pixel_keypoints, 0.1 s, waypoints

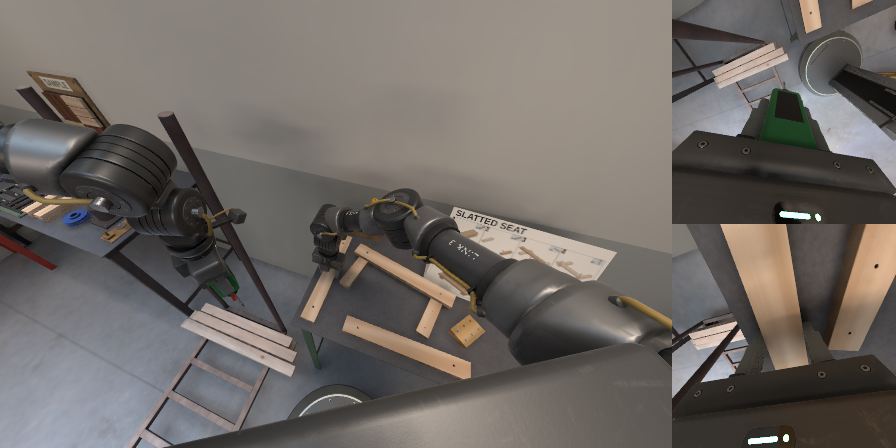R -24 182 853, 0 67 75, 93 27 -25, 49. L -242 120 481, 0 67 75, 58 61 -54, 42. Base. Camera 770, 0 -67 -75

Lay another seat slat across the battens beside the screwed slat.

R492539486485563485500570488 L362532499391595505384568494 B500500500
